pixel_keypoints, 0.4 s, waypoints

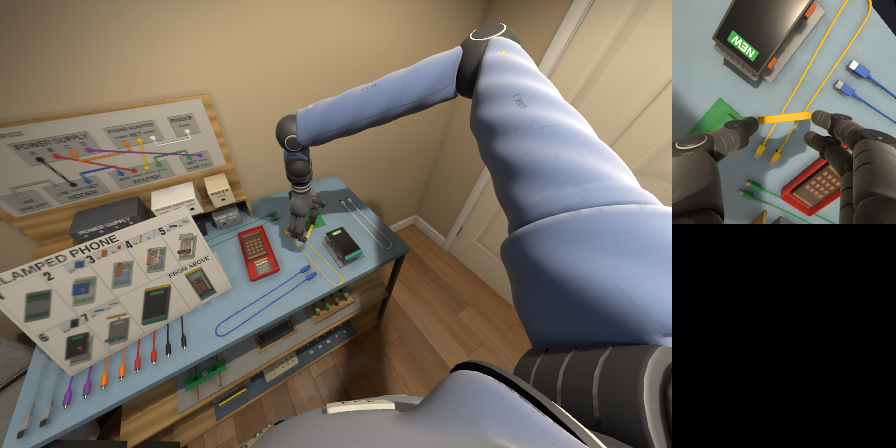R -108 15 827, 0 70 71, -41 65 -64, 63, tips 0 -44 177, 15 44 178, -15 38 177. Base. Head -15 45. Camera 695, 0 -70 -71

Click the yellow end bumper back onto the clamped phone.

R485459528493490510479502541t500505499i500493499m500500500 B500501500 E503499
